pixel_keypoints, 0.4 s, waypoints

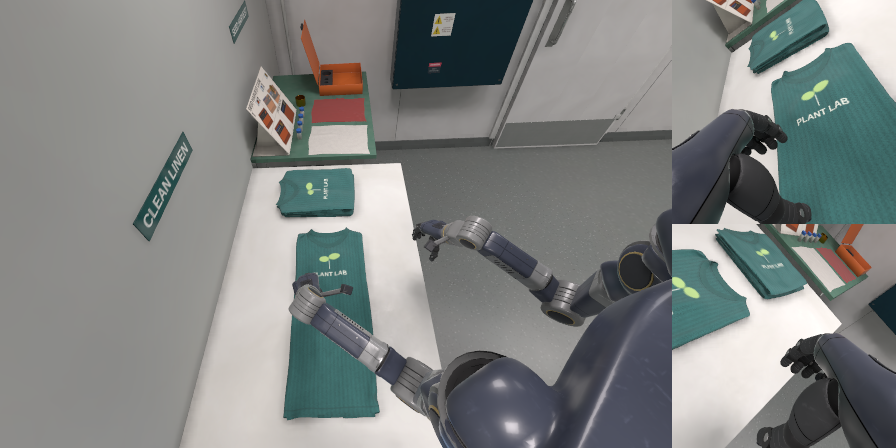R 287 75 985, -1 62 78, -39 -72 57, 74, tips 15 2 124, 21 91 125, 4 92 125, -13 93 122, -27 90 109. L -60 225 939, 10 61 79, 25 75 -61, 74, tips 15 -2 125, 21 -92 126, 4 -92 125, -13 -92 122, -28 -94 108. Base. Camera 1030, -5 -62 -78

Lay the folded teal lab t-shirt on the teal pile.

R555539486555592484542551491t500498500i499502500m500502500r500502500l499505498 L466588556475635549476591552t500502500i500499500m500499500r500499500l500498500 B500500500
